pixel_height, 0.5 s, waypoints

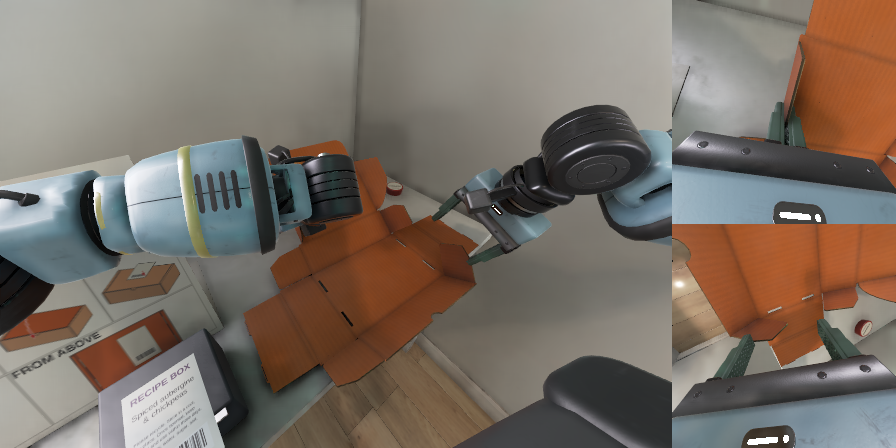R 224 287 302, -21 92 33, -50 -39 77, 88. L -88 288 362, -39 68 62, 84 -1 54, 2. Base. Head -19 40. Camera 393, 0 65 76, 100 0 0

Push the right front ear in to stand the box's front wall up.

R432223099500500500499 L292215105500500500498 B500500500
